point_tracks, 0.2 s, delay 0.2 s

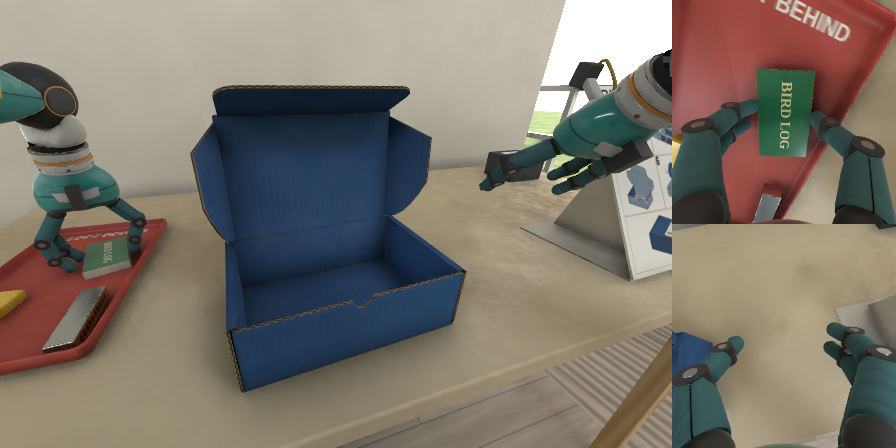R 270 -60 392, -9 34 94, 99 -5 12, 91, tips 0 -54 146, 12 54 146, -12 53 147. L -380 43 455, -11 83 55, 81 -24 53, 61, tips 0 37 146, 12 -36 147, -12 -46 146. Base. Head -11 26. Camera 1060, 0 -90 -44
0: (612.4, 123.5, 0.280)
1: (488.9, 182.0, 0.385)
2: (560.1, 179.1, 0.398)
3: (0.000, -0.054, 0.146)
4: (0.012, 0.054, 0.146)
5: (-0.012, 0.053, 0.147)
10: (75.2, 183.6, 0.388)
11: (134.1, 242.5, 0.476)
12: (72.6, 256.8, 0.434)
13: (0.000, 0.037, 0.146)
14: (0.012, -0.036, 0.147)
15: (-0.012, -0.046, 0.146)
base: (0.000, 0.000, 0.000)
head: (-0.191, 0.454)

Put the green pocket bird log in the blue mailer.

0: (611.9, 123.3, 0.280)
1: (488.7, 181.8, 0.386)
2: (559.7, 178.9, 0.399)
3: (0.000, -0.055, 0.145)
5: (-0.012, 0.053, 0.146)
10: (72.9, 179.1, 0.384)
11: (125.7, 240.9, 0.466)
12: (80.8, 251.4, 0.436)
13: (0.000, 0.024, 0.143)
14: (0.012, -0.025, 0.145)
15: (-0.012, -0.033, 0.146)
